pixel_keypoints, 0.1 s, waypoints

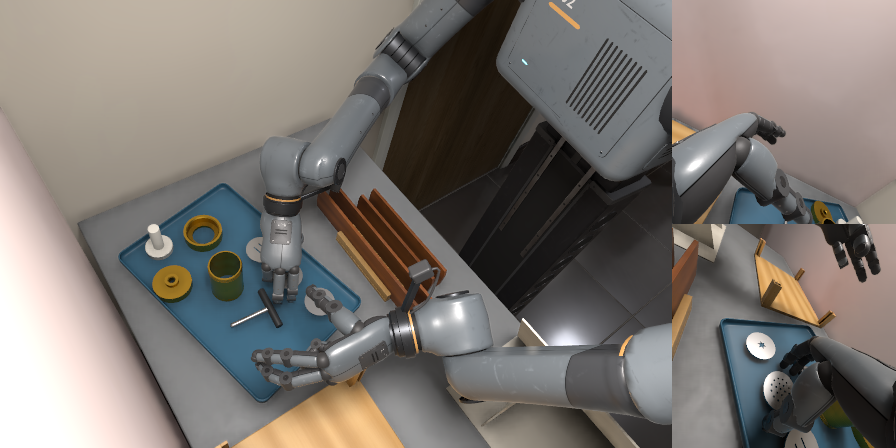R -89 92 913, -11 55 82, -3 83 -56, 69, tips 17 4 124, 27 89 125, 6 89 124, -13 40 67. L -61 137 671, -83 -24 50, 51 -68 53, 96, tips 17 13 122, 29 -106 123, 6 -107 125, -13 -40 67. Base. Camera 832, 12 -56 -82

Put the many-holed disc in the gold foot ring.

R453522501452541502448609498t500500500i500500500m500500500r500500499 L530700501477602500428704500t500500500r500500500 B500500500
